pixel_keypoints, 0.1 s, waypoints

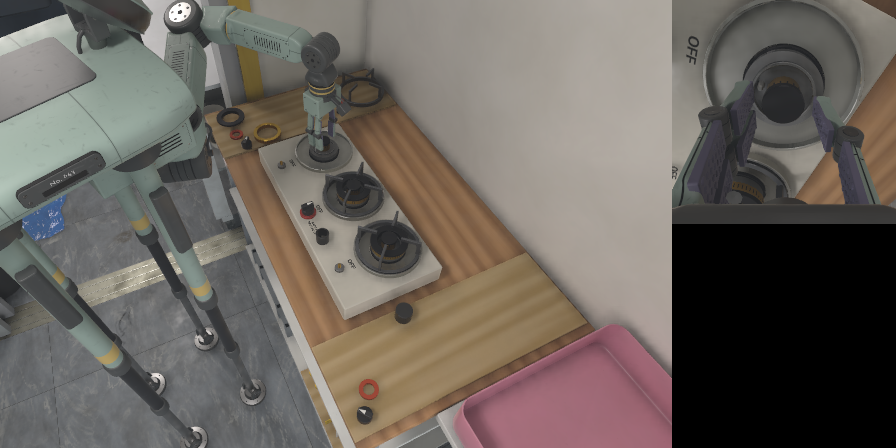R -32 -235 1243, 1 61 79, 67 -59 45, 49. Base. Camera 1763, -1 -61 -79

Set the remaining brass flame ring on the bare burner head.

R486308496477374496495355497 B500500499
